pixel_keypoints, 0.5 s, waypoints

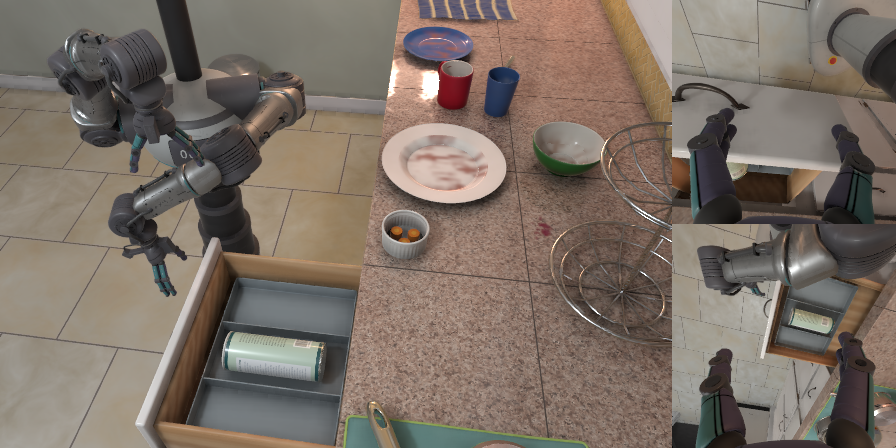R -256 -93 811, 2 69 73, 98 -15 12, 83, tips 0 -50 96, 8 49 97, -8 49 97. L -324 101 1087, 31 68 66, 10 -71 69, 80, tips 0 46 96, 8 -45 97, -8 -45 97. Camera 970, -2 -69 -73

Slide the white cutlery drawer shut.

R310304500 L312522515351551515335611512t500501500i500499500m500500500
